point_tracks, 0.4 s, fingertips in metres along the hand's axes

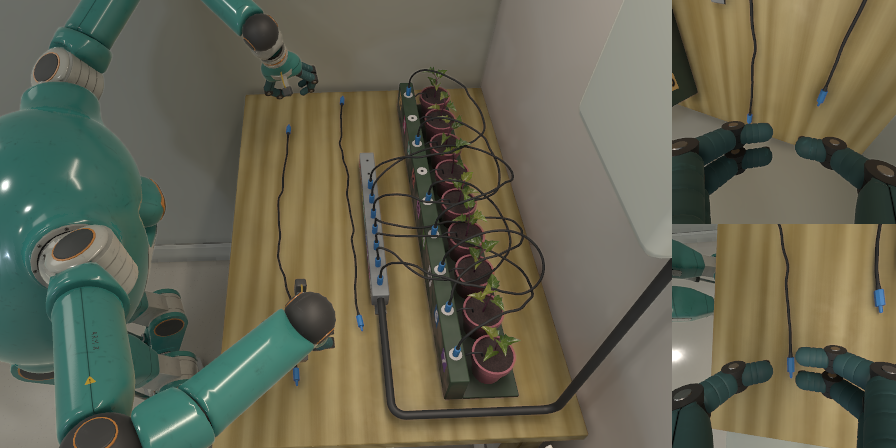R -74 207 995, -16 33 93, 98 -2 18, 18, tips 0 -18 130, 12 18 130, -12 17 131. L -95 -315 1354, 24 30 92, -95 28 16, 18, tips 0 18 130, 12 -17 131, -12 -17 130. Base. Camera 1009, -1 -62 -78
0: (300.1, 330.1, 0.883)
1: (282.3, 341.4, 0.992)
2: (304.0, 340.1, 0.998)
3 thumb: (0.000, -0.018, 0.130)
4 index: (0.012, 0.018, 0.130)
5 middle: (-0.012, 0.017, 0.131)
10: (278.7, 63.3, 1.243)
11: (288.0, 93.8, 1.357)
12: (303.0, 88.8, 1.351)
13 thumb: (0.000, 0.018, 0.130)
14 index: (0.012, -0.017, 0.131)
15 middle: (-0.012, -0.017, 0.130)
base: (0.000, 0.000, 0.000)

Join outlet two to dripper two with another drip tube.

0: (292.4, 339.0, 0.903)
1: (282.3, 369.2, 0.997)
2: (303.5, 365.2, 1.003)
4 index: (0.012, 0.018, 0.131)
10: (279.7, 69.4, 1.321)
11: (279.3, 105.1, 1.425)
12: (294.3, 105.2, 1.422)
13 thumb: (0.000, 0.019, 0.130)
14 index: (0.012, -0.018, 0.130)
15 middle: (-0.012, -0.018, 0.130)
